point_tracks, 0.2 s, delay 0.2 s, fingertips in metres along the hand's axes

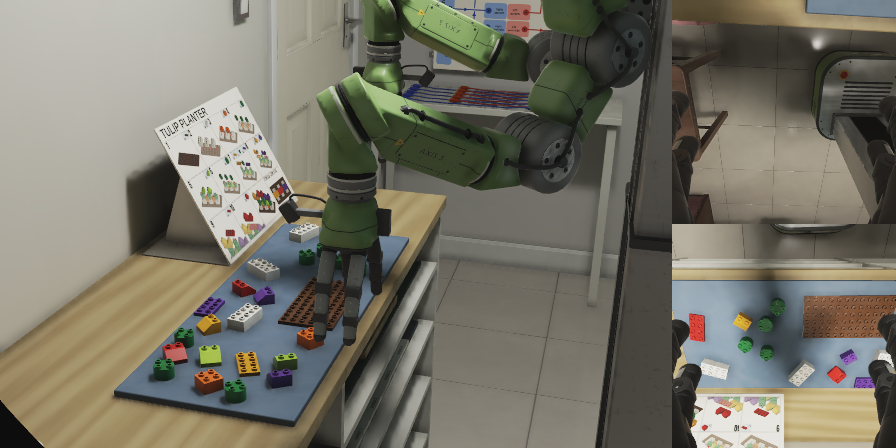R 81 -144 1704, -1 94 35, -26 33 -91, 126, tips 18 -74 147, 18 74 147, -18 74 147, -18 -74 147. L 17 105 1210, -1 94 35, 26 -33 91, 126, tips 18 74 147, 18 -74 147, -18 -74 147, -18 74 147. Base. Camera 724, 1 -94 -34
0: (382.1, 75.8, 1.663)
1: (388.6, 132.3, 1.771)
2: (371.1, 153.3, 1.638)
3 thumb: (0.018, -0.074, 0.147)
4 index: (0.018, 0.074, 0.147)
5 middle: (-0.018, 0.074, 0.147)
6 ring: (-0.018, -0.074, 0.147)
10: (350.2, 217.1, 1.169)
11: (362.0, 283.5, 1.277)
12: (333.8, 331.1, 1.144)
13 thumb: (0.018, 0.074, 0.147)
14 index: (0.018, -0.074, 0.147)
15 middle: (-0.018, -0.074, 0.147)
16 ring: (-0.018, 0.074, 0.147)
base: (0.000, 0.000, 0.000)

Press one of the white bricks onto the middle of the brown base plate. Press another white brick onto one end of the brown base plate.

0: (382.8, 75.6, 1.669)
1: (389.2, 132.2, 1.777)
2: (371.8, 152.7, 1.644)
10: (351.4, 213.6, 1.173)
11: (363.0, 280.4, 1.281)
12: (335.0, 327.0, 1.148)
base: (0.004, 0.024, -0.023)
